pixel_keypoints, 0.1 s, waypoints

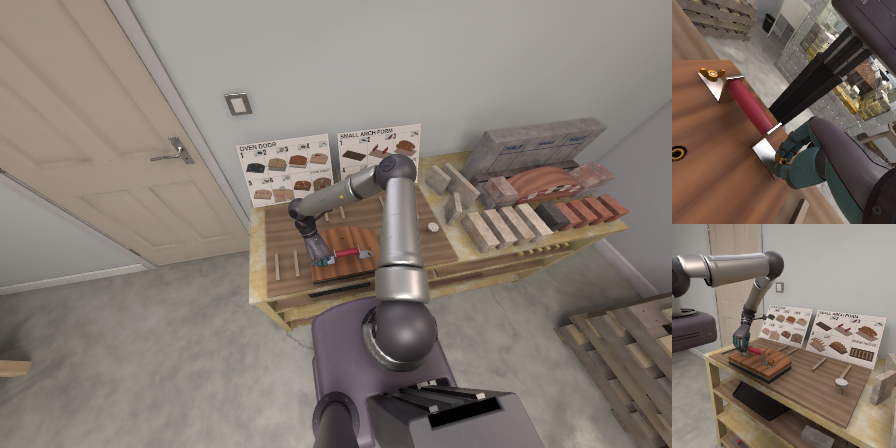R -50 137 888, 0 56 83, 55 69 -47, 6, tips 15 35 124, 20 54 125, 4 57 126, -13 51 122, -27 52 109. Base. Camera 1682, 0 -56 -83

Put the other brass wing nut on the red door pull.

R485529503486549499487553506t498519493i500491497m501493497r500497499 B500499500
